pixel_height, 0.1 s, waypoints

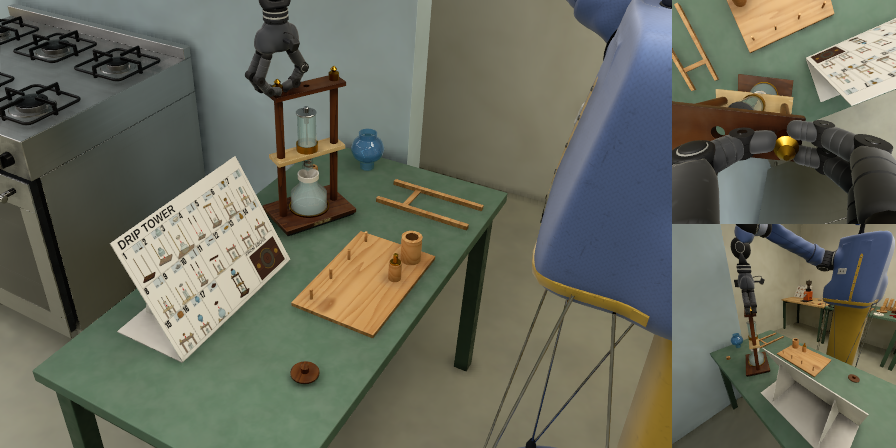R -139 745 1648, 0 100 -1, -83 0 -55, 13, tips 0 -19 159, 15 12 159, -15 20 160. Base. Camera 1136, 0 57 82, 100 0 0

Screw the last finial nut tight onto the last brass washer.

R278091391501517500488t500513493i500498500m500485492 B500501500
